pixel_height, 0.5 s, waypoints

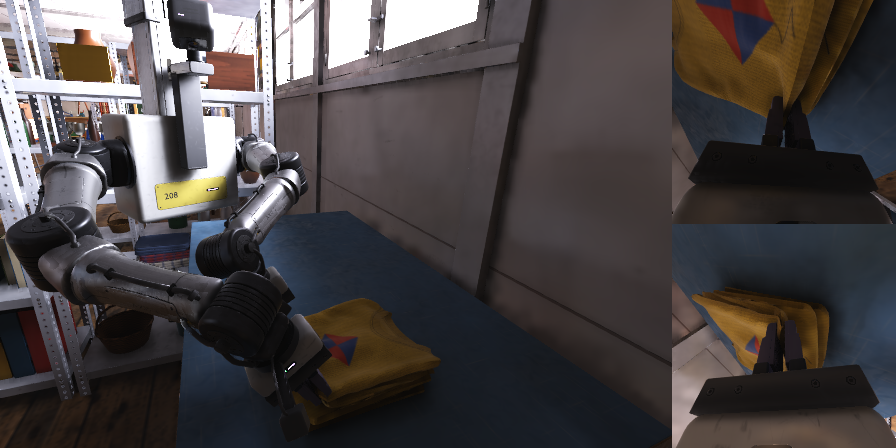R -17 365 370, 48 84 25, -75 54 -38, 7. L -84 365 502, 45 88 15, -78 47 -40, 7. Base. Camera 437, 1 31 95, 100 -3 0

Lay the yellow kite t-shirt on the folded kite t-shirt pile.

R309389068501500497499 L278329068499500502498 B500500500
